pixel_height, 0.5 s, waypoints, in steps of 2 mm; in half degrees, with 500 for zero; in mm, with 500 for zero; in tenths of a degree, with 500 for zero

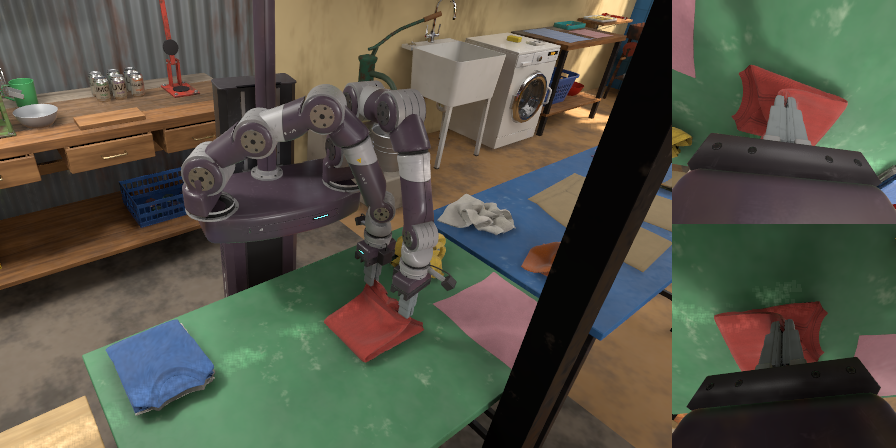R 142 812 989, -1 100 0, 80 1 60, 6. L 221 812 873, 0 100 -1, -70 0 -71, 4. Base. Camera 1709, 3 55 84, 100 -6 0

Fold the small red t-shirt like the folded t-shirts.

R377285428500500499499 L412317428500498500496 B500500500
